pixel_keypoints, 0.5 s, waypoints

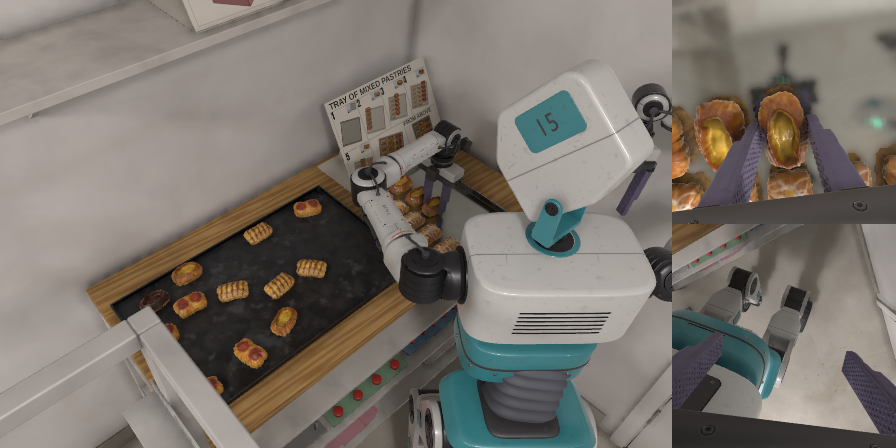R 583 -35 1249, -13 79 60, 97 0 22, 128. L 295 -58 1668, 0 70 71, 66 54 -53, 47. Base. Camera 1183, 0 -70 -72

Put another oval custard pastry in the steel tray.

R780407500 L602427503607482501586461506 B500500500
